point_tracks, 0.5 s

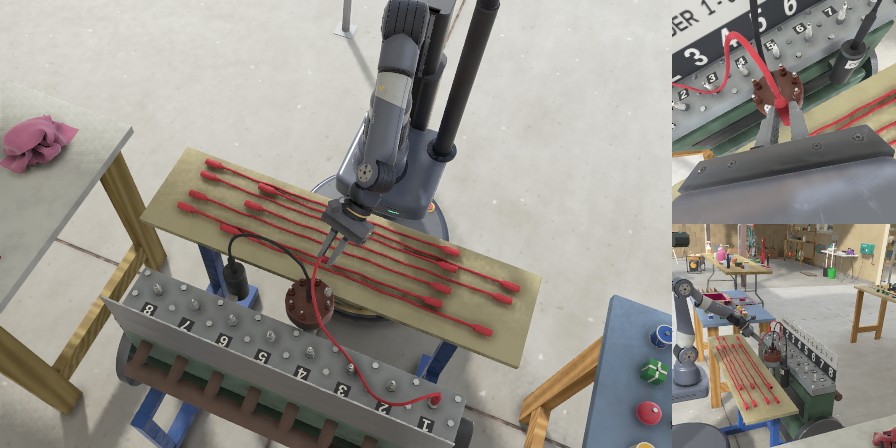R -20 75 1420, -49 81 32, -79 -57 24, 17. Base. Camera 1419, 4 -50 -87
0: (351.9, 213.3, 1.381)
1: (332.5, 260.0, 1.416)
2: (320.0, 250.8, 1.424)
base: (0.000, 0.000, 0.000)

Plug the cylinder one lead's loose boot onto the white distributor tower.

0: (368.0, 229.1, 1.396)
1: (336.1, 270.2, 1.408)
2: (330.2, 264.1, 1.415)
